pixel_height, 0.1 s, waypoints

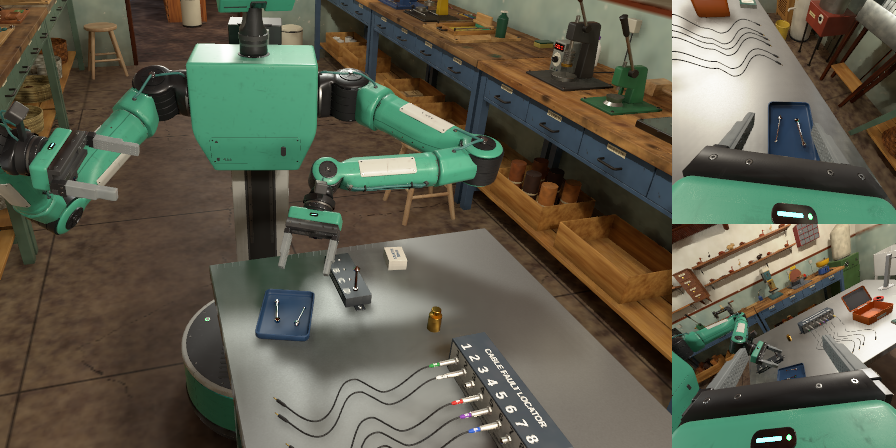R -336 411 843, 99 17 2, -2 20 -98, 110. L -40 678 968, -18 62 -76, -97 0 23, 84. Camera 792, 2 51 86, 100 -4 0

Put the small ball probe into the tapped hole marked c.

R120169381500500500500 L303271099501500500479
